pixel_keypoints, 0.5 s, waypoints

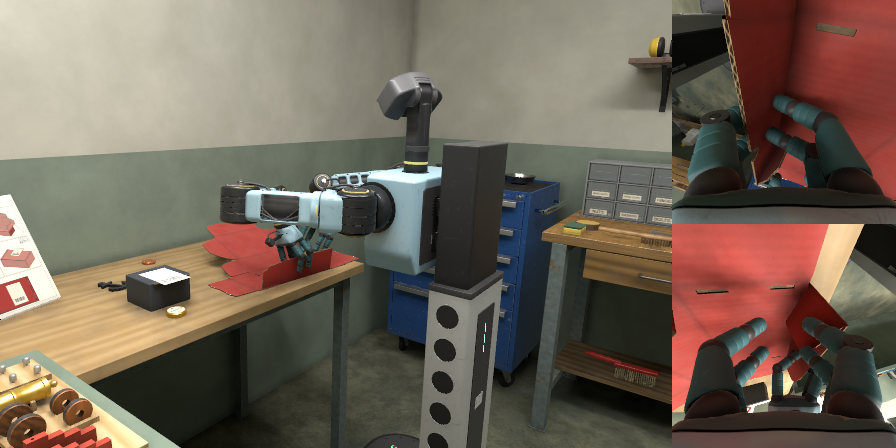R -72 81 1632, -10 95 -28, 79 -10 -61, 36, tips 19 -26 131, 19 27 131, -19 26 131, -19 -26 131. L -114 130 1544, 29 93 21, -78 11 61, 0, tips 18 -4 127, 19 -17 129, -19 -24 130, -19 -13 121. Base. Camera 508, 2 -97 -22

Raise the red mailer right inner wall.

R506464546491513548501514552t500504500i500496500m500495500r500504500 L449509500459564500464563500t499493497i500534476m501529487r500481481
